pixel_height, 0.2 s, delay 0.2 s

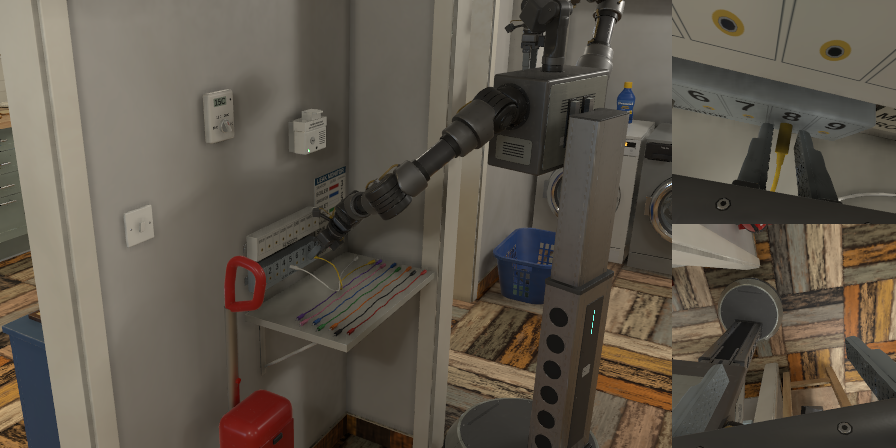R 660 300 2426, 0 100 0, 45 0 90, 110. L -68 861 2126, -55 77 33, 52 0 86, 22. Base. Camera 966, 0 34 94, 100 0 0

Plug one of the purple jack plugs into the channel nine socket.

R528068666 L315250126500485500500 B500500500
